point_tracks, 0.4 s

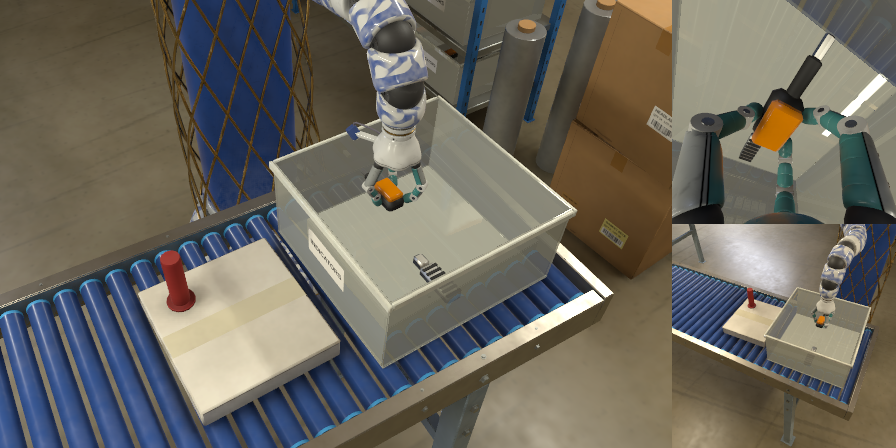R 111 -61 1282, 0 69 73, 85 -38 36, 44, tips 0 -35 147, 22 15 145, -23 15 145. Camera 1818, 1 -68 -73
0: (396.5, 143.4, 1.195)
1: (378.7, 197.6, 1.271)
2: (405.7, 185.5, 1.294)
3: (0.000, -0.035, 0.147)
4: (0.022, 0.015, 0.145)
5: (-0.023, 0.015, 0.145)

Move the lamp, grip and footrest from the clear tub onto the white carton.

0: (379.3, 118.3, 1.093)
1: (364.0, 176.9, 1.172)
2: (386.6, 167.3, 1.190)
3: (0.000, -0.021, 0.142)
4: (0.021, 0.005, 0.143)
5: (-0.021, 0.004, 0.143)
